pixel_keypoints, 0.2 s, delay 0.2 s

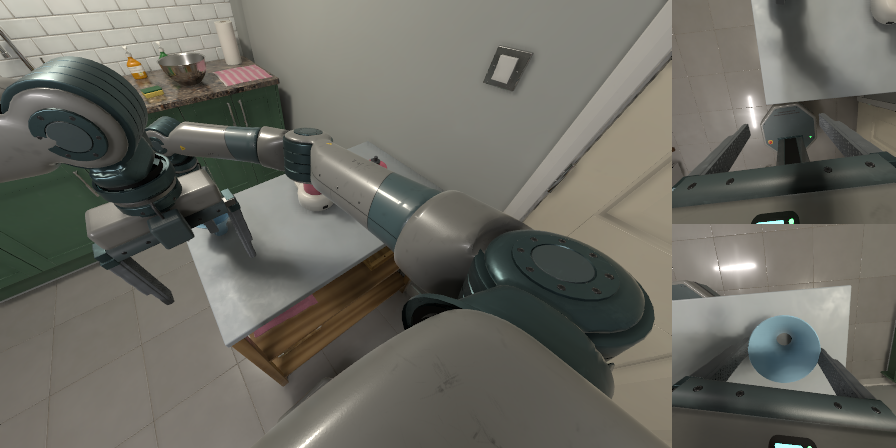R -390 -31 737, 0 66 75, -38 -70 61, 121. L -210 78 393, 0 66 75, 79 -47 41, 128. Base. Camera 618, 0 -66 -76

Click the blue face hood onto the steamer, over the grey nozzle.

R352413433371486443369444441 L338497500416534500327607500 B500500500
